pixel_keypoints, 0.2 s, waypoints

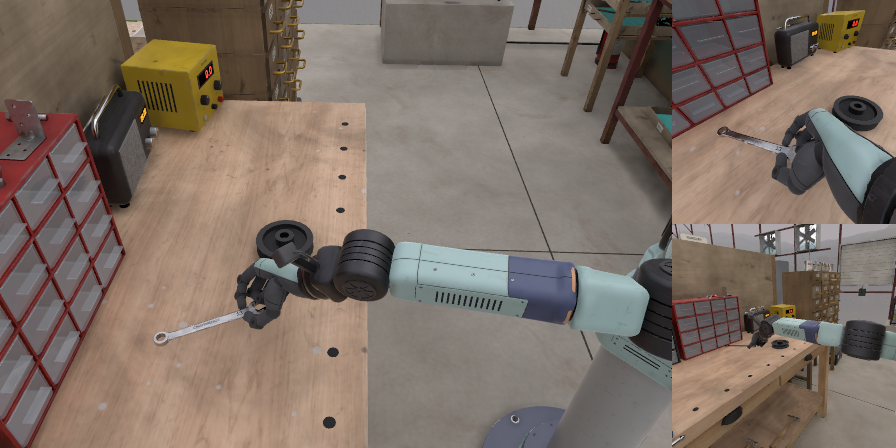R -145 142 829, -59 76 26, -45 -58 68, 5, tips 19 32 107, 19 59 108, 7 45 63, -10 43 56, -22 42 51. Camera 705, 0 -76 -65

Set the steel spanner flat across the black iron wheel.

R466508553426597555422585550t500505496i501492496m500500501r500500500l500500500
